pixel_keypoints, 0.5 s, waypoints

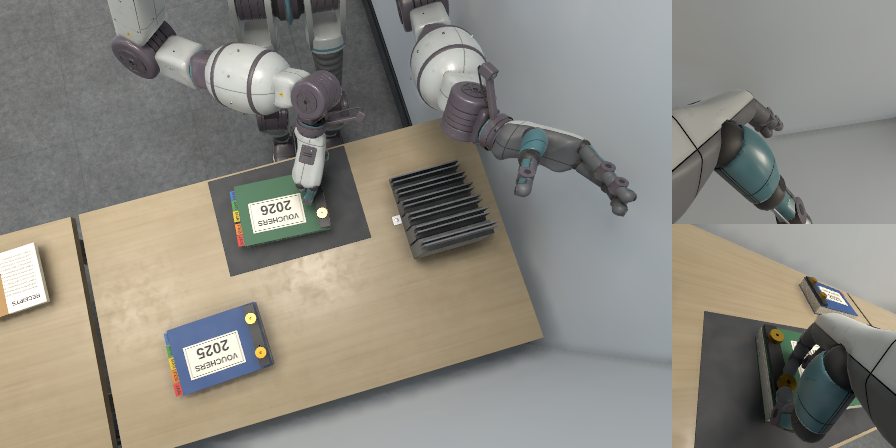R -54 -102 1184, 0 22 98, -29 93 -21, 7, tips 24 39 133, 27 77 135, 8 55 78. L 336 -46 687, -6 71 -71, -100 -10 -1, 119, tips 21 14 152, 30 -130 154, 6 -130 154. Base. Camera 1189, 1 -19 -98

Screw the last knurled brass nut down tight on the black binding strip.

R475411500480427501472444499t500499500i500501500m500499500 L712378501t500500500 B500500500
